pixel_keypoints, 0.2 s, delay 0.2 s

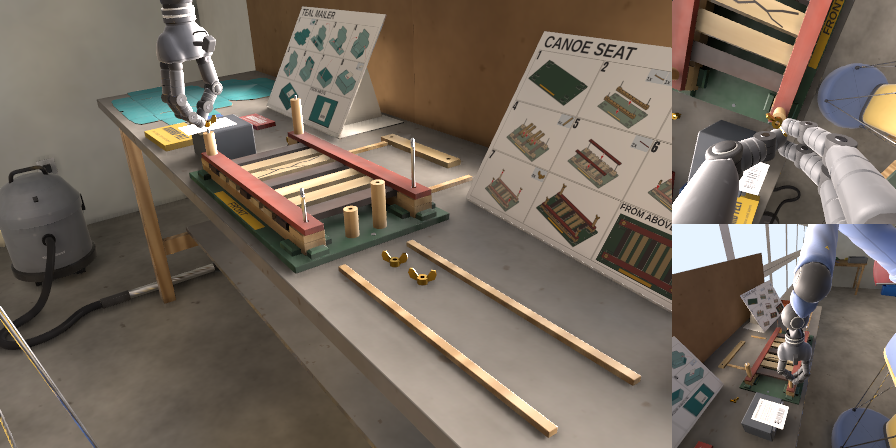R -277 -216 1165, 8 90 43, -68 36 -64, 0, tips 0 -8 175, 15 6 178, -15 3 176. Base. Camera 1244, -8 -90 -43

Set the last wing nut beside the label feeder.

R350241499365332499357335499t500504499i500491497m500498499
